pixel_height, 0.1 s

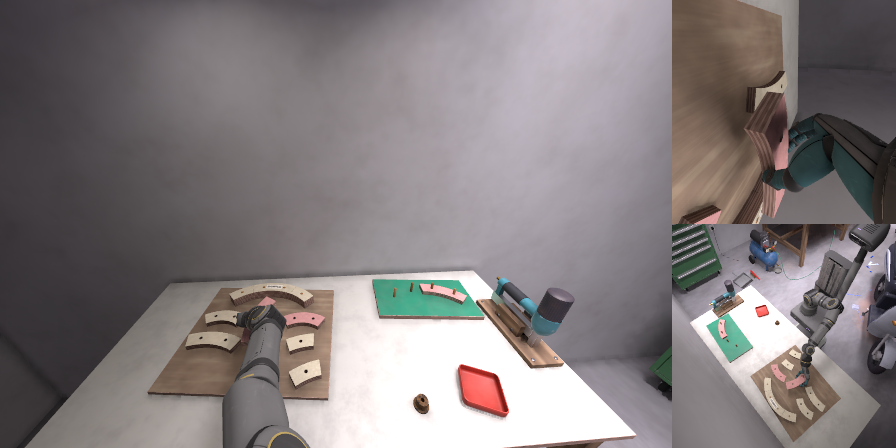R -248 573 500, 7 71 70, -100 0 10, 38, tips 13 16 104, 18 66 105, 4 66 105. Base. Camera 671, 0 44 90, 100 0 0

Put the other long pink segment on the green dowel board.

R260315104500504501485t502528491i500482496m500490497
